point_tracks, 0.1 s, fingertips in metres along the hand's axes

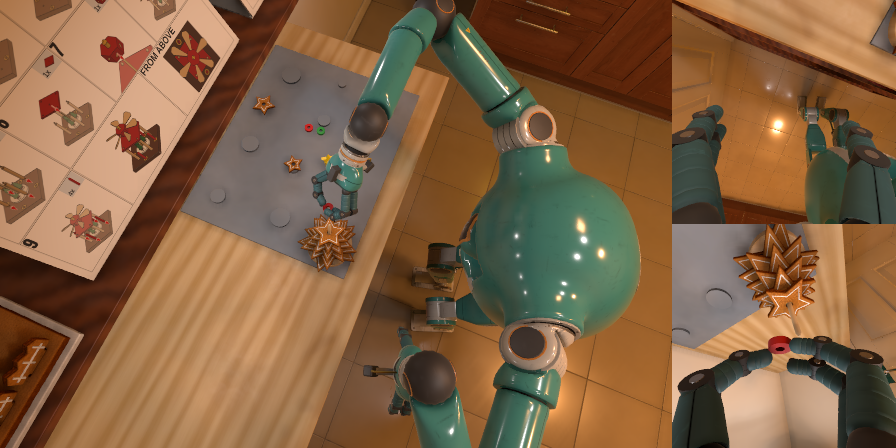R -21 -31 894, -35 69 63, 65 67 -37, 15, tips 0 -20 130, 12 13 131, -12 10 130. L 127 290 780, -2 31 95, 10 -94 31, 126, tips 0 75 145, 12 -74 147, -12 -74 147. Base. Camera 1058, 2 -31 -95
0: (345.4, 168.3, 0.819)
1: (321.0, 204.6, 0.901)
2: (330.7, 214.6, 0.888)
3 thumb: (0.000, -0.020, 0.130)
4 index: (0.012, 0.013, 0.131)
5 middle: (-0.012, 0.010, 0.130)
10: (411.6, 372.0, 0.666)
11: (400.8, 331.2, 0.803)
12: (397.4, 409.4, 0.757)
13 thumb: (0.000, 0.075, 0.145)
14 index: (0.012, -0.074, 0.147)
15 middle: (-0.012, -0.074, 0.147)
base: (0.000, 0.000, 0.000)

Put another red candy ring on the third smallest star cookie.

0: (346.0, 180.0, 0.809)
1: (321.3, 215.4, 0.891)
2: (330.0, 225.2, 0.878)
3 thumb: (0.000, -0.019, 0.129)
4 index: (0.012, 0.010, 0.130)
5 middle: (-0.012, 0.009, 0.130)
10: (411.8, 372.1, 0.666)
11: (400.9, 331.2, 0.802)
12: (397.5, 409.4, 0.757)
